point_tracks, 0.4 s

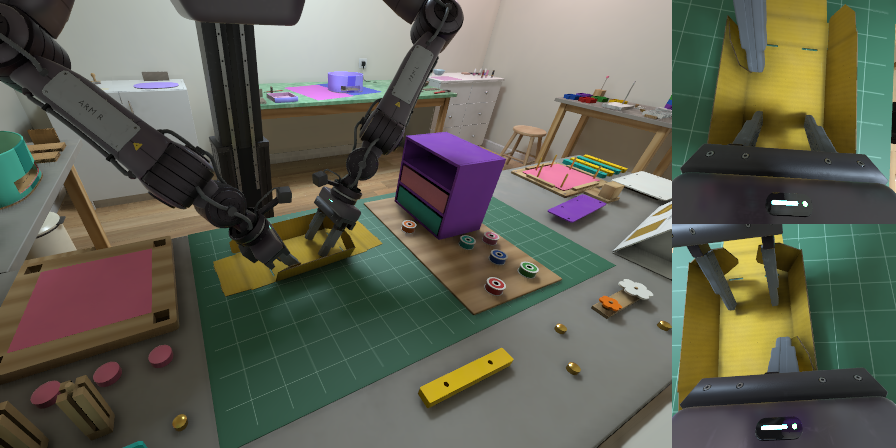R -92 80 644, 46 54 70, 49 50 -71, 0. L -44 44 715, -48 84 25, -50 -50 70, 60. Base. Camera 455, 5 -83 -56
0: (254.3, 231.1, 0.560)
1: (289.4, 258.1, 0.651)
2: (293.1, 263.8, 0.637)
10: (341.2, 197.6, 0.685)
11: (308.5, 232.8, 0.743)
12: (324.2, 251.4, 0.687)
base: (0.000, 0.000, 0.000)

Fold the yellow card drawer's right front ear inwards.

0: (216.3, 216.6, 0.533)
1: (258.3, 247.1, 0.624)
2: (261.4, 252.7, 0.610)
10: (340.4, 199.4, 0.689)
11: (308.3, 234.3, 0.748)
12: (323.9, 252.9, 0.692)
